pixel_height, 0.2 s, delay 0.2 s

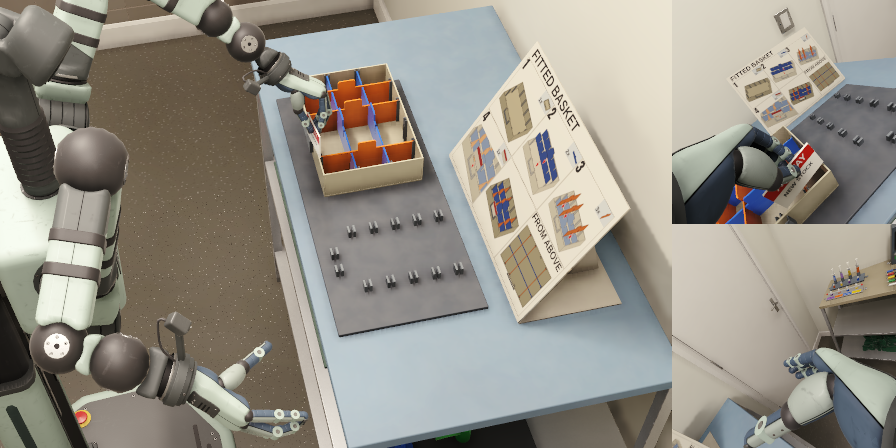R -89 1067 659, 81 26 53, 44 34 -83, 81, tips 13 -10 103, 18 89 104, 3 90 105, -11 90 102. L -67 1277 1338, 11 94 -32, -99 8 -10, 0, tips 13 -34 104, 18 -46 105, 4 -45 105, -10 -41 102. Base. Camera 1432, -2 76 65, 100 2 0

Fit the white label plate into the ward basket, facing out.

R281381365500500500500 L306099147497501501500t500493498i500505499m500500500r500502499 B500500500
